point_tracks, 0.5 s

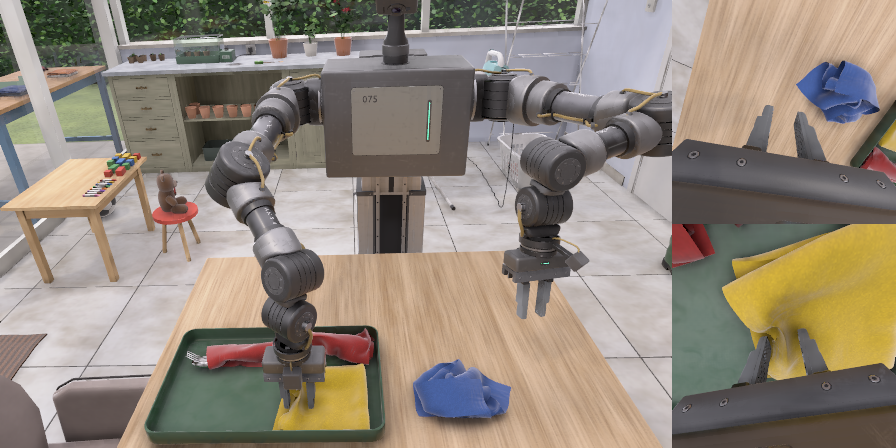R -71 341 922, 4 88 47, 100 -2 -6, 36. L 372 164 910, 3 95 31, -98 9 -18, 28. Base. Camera 756, -4 -88 -48
0: (292.7, 353.0, 0.866)
1: (283.8, 399.5, 0.924)
2: (312.4, 399.6, 0.921)
10: (536.9, 250.6, 0.872)
11: (518.7, 310.6, 0.906)
12: (541.7, 307.6, 0.914)
base: (0.000, 0.000, 0.000)

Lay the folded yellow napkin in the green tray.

0: (290.5, 347.0, 0.859)
1: (280.6, 394.1, 0.917)
2: (311.0, 394.2, 0.914)
10: (536.8, 250.7, 0.872)
11: (518.6, 310.8, 0.905)
12: (541.6, 307.8, 0.914)
